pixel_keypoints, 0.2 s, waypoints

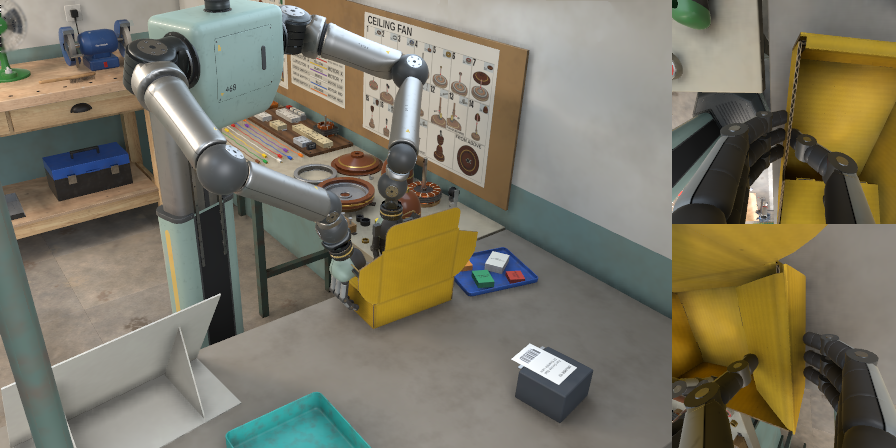R 61 178 1707, 30 74 61, -80 54 -25, 52, tips 0 -39 145, 23 30 147, 0 31 147, -23 30 147. L 144 107 1822, 0 88 47, 51 41 -76, 0, tips 0 11 144, 23 -4 146, 0 -4 146, -23 -4 145. Base. Camera 1834, 0 -87 -48

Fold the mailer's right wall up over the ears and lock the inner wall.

R510556503533596502512617502t500501500i500494500m500495500r500494500 L553501502553560502549555502t500482491i500513493m500507497r500511495 B500500500
